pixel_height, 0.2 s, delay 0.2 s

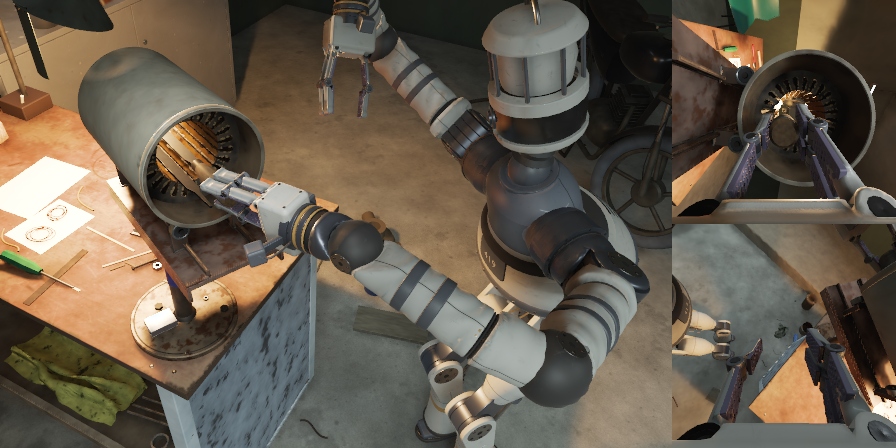R 37 501 880, -3 80 -60, -95 -22 -24, 55. L -141 511 636, -80 13 58, -16 -99 -1, 29. Camera 885, 3 66 75, 100 -4 0

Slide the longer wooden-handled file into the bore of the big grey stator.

R344105384 L223195372500500500490
